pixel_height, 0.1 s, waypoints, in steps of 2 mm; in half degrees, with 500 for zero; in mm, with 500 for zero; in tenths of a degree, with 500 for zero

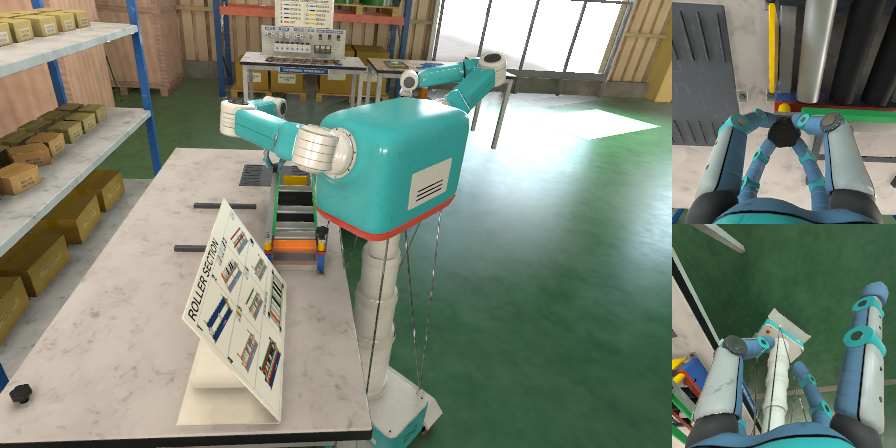R 287 518 1640, -1 100 0, 64 1 -77, 32, tips 0 -23 123, 92 0 112, 0 23 123, -94 0 111. L -188 602 1474, 1 100 1, 79 0 -61, 28, tips 0 21 122, 20 0 123, 0 -21 122, -21 0 122. Base. Camera 1586, 3 49 87, 100 -6 0

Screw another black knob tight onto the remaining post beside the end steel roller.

R400135534500498499501t500500500i504500496m500501500r497500497 L274164493500497500487t500501500i501500500m500499500r499500500 B500500501
